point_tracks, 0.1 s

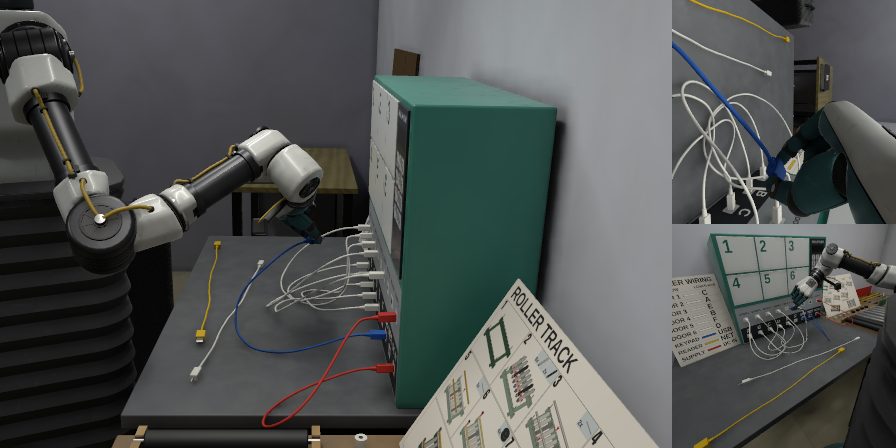R -47 25 1285, 48 62 62, -64 -23 73, 5, tips 15 33 124, 15 61 126, 7 45 63, -10 43 56, -22 42 51. Base. Camera 1386, 2 -96 -28
0: (277.4, 196.0, 1.211)
1: (314.7, 237.4, 1.276)
2: (306.8, 234.2, 1.294)
3: (0.015, 0.033, 0.124)
4: (0.015, 0.061, 0.126)
5: (0.007, 0.045, 0.063)
6: (-0.010, 0.043, 0.056)
7: (-0.022, 0.042, 0.051)
base: (0.000, 0.000, 0.000)

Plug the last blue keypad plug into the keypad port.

0: (277.3, 195.9, 1.211)
1: (313.8, 236.9, 1.278)
2: (307.5, 234.4, 1.292)
3: (0.016, 0.043, 0.121)
4: (0.016, 0.052, 0.123)
6: (-0.010, 0.043, 0.055)
7: (-0.021, 0.042, 0.051)
base: (0.000, 0.000, -0.077)
